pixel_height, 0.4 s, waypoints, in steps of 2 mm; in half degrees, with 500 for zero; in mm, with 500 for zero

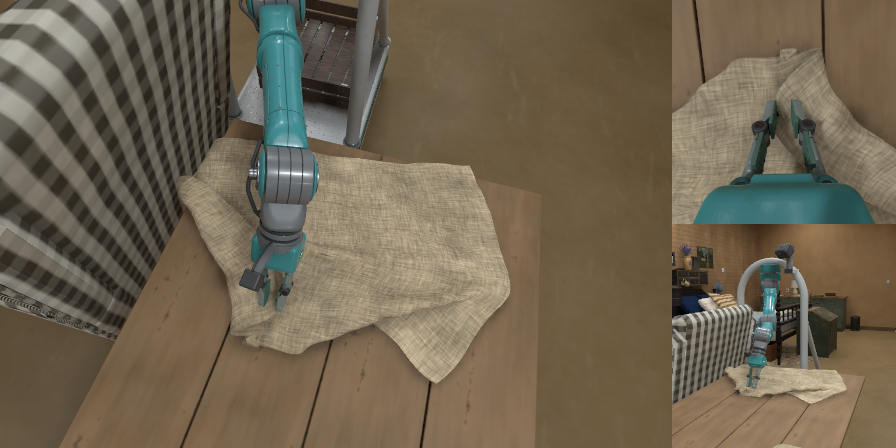R -82 620 171, -14 87 -47, -96 0 28, 18. Camera 1463, 4 89 45, 100 -4 0

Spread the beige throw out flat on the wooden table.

R267295421500500500487
